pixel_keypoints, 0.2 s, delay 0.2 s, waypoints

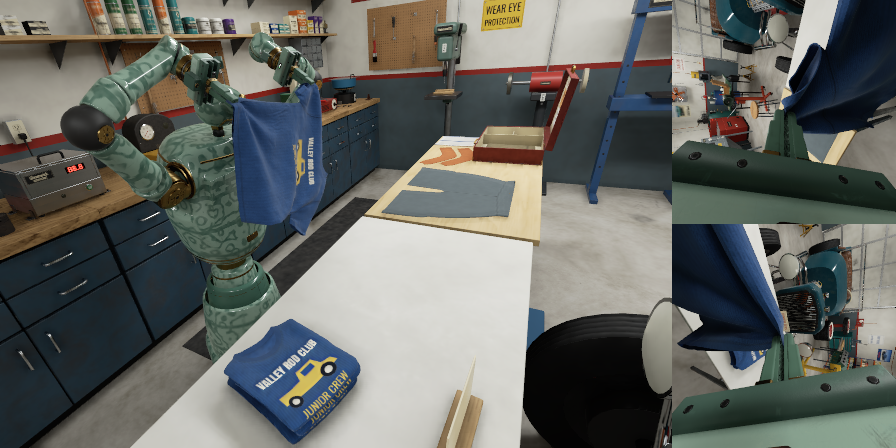R -255 -301 830, 78 60 -15, 40 -67 -63, 3. L -87 -456 1101, 77 62 -13, -42 65 64, 3. Base. Camera 631, -8 -89 -45

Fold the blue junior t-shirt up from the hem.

R361279502396323500396314505 L445262502472294499474290505 B500500500
